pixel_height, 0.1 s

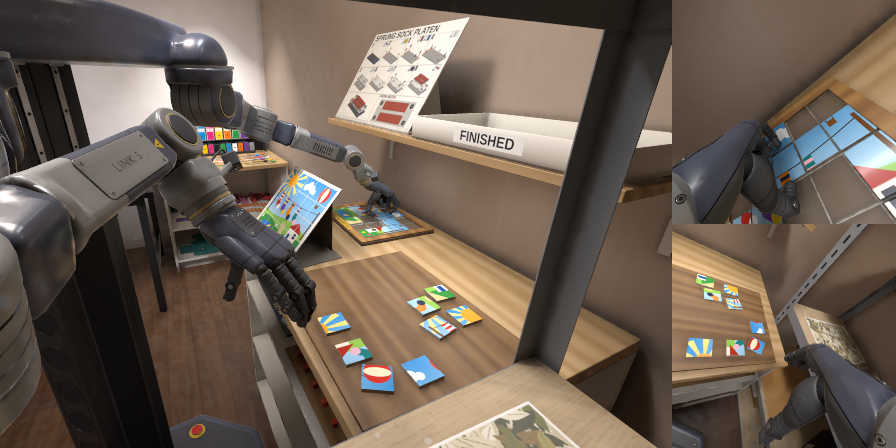R -91 283 401, 0 100 0, 97 0 -26, 96, tips 15 -12 123, 21 106 124, 4 106 125, -13 107 122, -28 104 102. L 164 437 1126, 0 100 0, -92 0 -39, 35, tips 15 -13 110, 15 -82 112, 6 -44 65, -10 -41 59, -22 -41 53. Base. Camera 458, 0 39 92, 100 -1 0

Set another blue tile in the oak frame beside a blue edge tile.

R267300174500500500500 L383213029500505500501t500502502i500499501m500501507r500502502l500501503 B500500500
